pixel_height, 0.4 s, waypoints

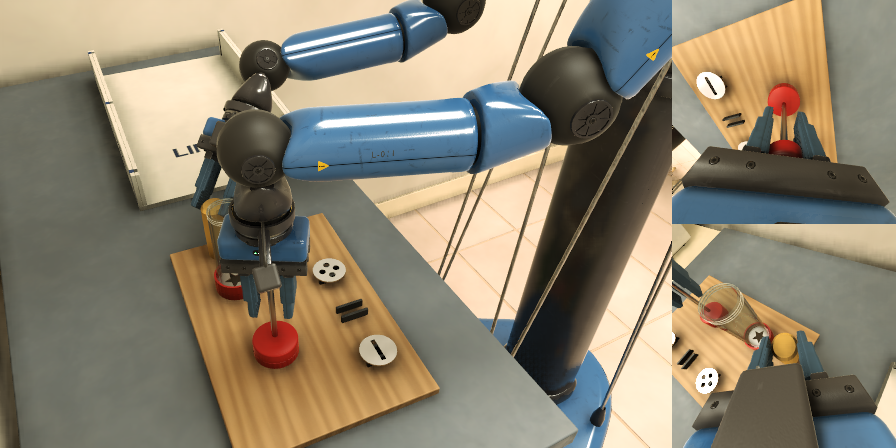R -177 536 675, -32 66 -69, -91 0 42, 37. L -76 537 485, 0 100 0, -100 0 5, 31. Base. Camera 642, 0 65 76, 100 -1 0

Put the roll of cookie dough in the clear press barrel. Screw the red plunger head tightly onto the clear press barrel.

R212202110500500500495 L270301108500500500490 B500500500
